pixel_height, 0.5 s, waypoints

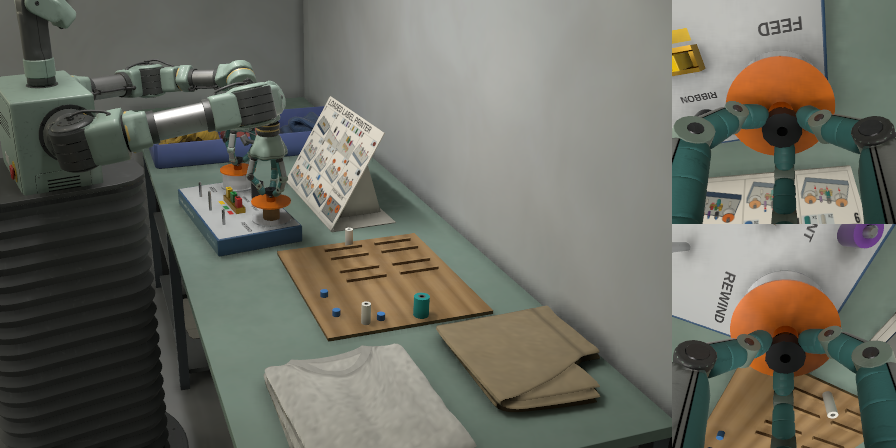R -170 727 1918, 0 100 0, 95 0 31, 26, tips 0 -19 146, 18 11 146, -20 11 146. L -284 726 2170, -8 100 2, -71 -7 70, 25, tips 0 20 146, 19 -11 146, -18 -10 146. Base. Camera 866, 0 40 92, 100 0 0

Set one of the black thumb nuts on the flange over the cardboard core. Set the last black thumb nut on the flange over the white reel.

R269188139500654499486t500513494i483491491m517490491 L237157139500643499485t500487494i483510490m517510491 B500500500
